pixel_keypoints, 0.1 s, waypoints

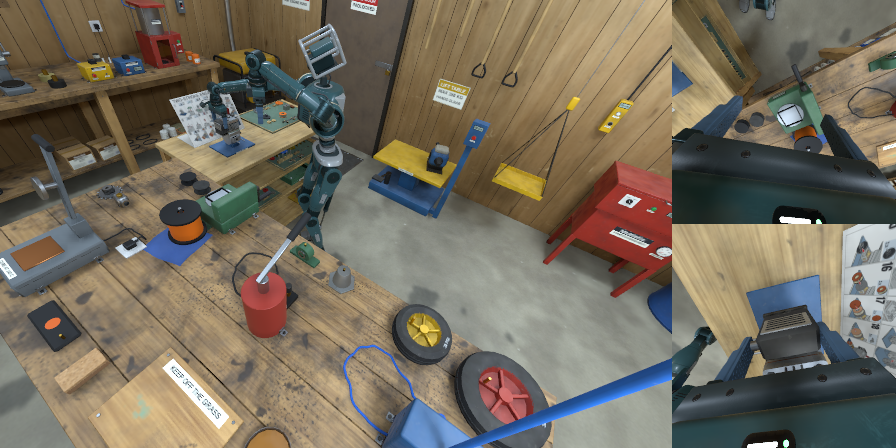R -714 -619 1731, -11 71 70, -82 -47 34, 85. L -327 -468 1199, -12 71 69, 25 70 -67, 110. Base. Camera 1887, 12 -71 -69

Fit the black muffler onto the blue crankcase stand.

R381321502389354503380347500 L421292500424346500422326500 B500500500
